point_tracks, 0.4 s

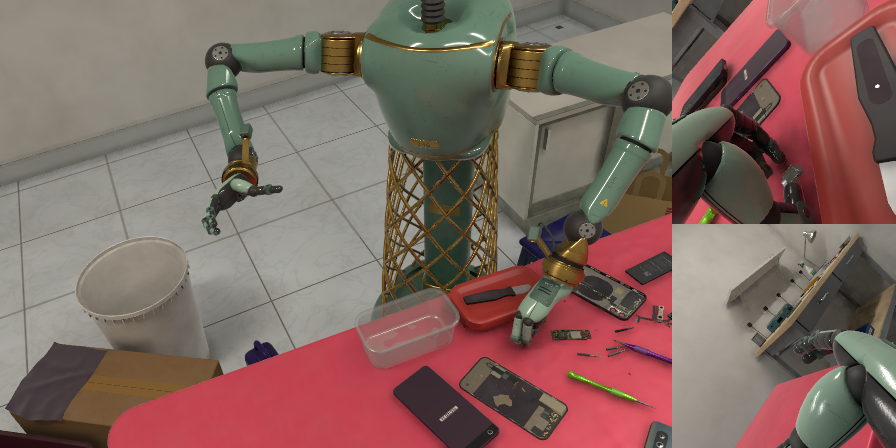R -142 -26 992, 63 33 -70, -75 49 -44, 81, tips 13 -24 96, 18 103 96, 3 103 97. L 317 185 1009, 8 77 63, 70 -49 52, 10, tips 14 -23 90, 14 -56 92, 5 -36 63. Camera 1524, -10 -75 -65
0: (211.5, 185.7, 1.077)
1: (272.4, 192.7, 1.015)
2: (221.8, 222.3, 0.970)
3: (0.013, -0.024, 0.096)
4: (0.018, 0.103, 0.096)
5: (0.003, 0.103, 0.097)
10: (536.4, 283.2, 0.934)
11: (532.2, 329.7, 1.017)
12: (522.2, 340.5, 1.001)
13: (0.014, -0.023, 0.090)
14: (0.014, -0.056, 0.092)
15: (0.005, -0.036, 0.063)

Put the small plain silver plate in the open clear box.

0: (211.5, 185.9, 1.076)
1: (272.4, 192.9, 1.015)
2: (221.8, 222.6, 0.970)
10: (536.3, 283.9, 0.935)
11: (530.8, 331.6, 1.016)
12: (523.3, 339.7, 1.004)
13: (0.015, -0.027, 0.090)
14: (0.015, -0.048, 0.092)
